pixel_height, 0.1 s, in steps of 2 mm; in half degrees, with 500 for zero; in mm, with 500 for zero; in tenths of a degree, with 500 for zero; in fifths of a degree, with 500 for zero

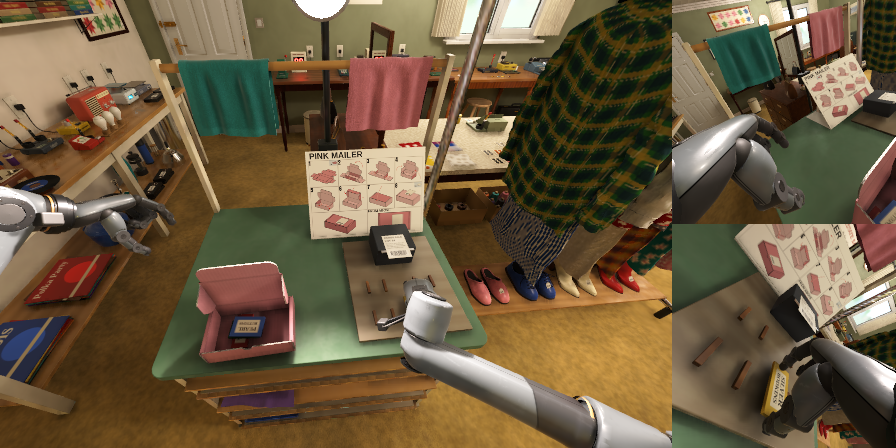R 211 612 331, 29 96 3, 5 -5 100, 47, tips 16 4 125, 27 89 126, 6 45 64, -14 43 57. L -386 380 377, 36 93 7, -17 14 -98, 40, tips 17 -7 124, 27 -85 125, 6 -44 75, -13 -40 67. Base. Head -6 43. Camera 1454, 0 68 73, 100 0 0

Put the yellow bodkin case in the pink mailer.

R415307422500500500485t501509500i499490499m500500500r500500500 L154233537500500500499t501500500i500499500m500500500r500500500 B500500500 E501500
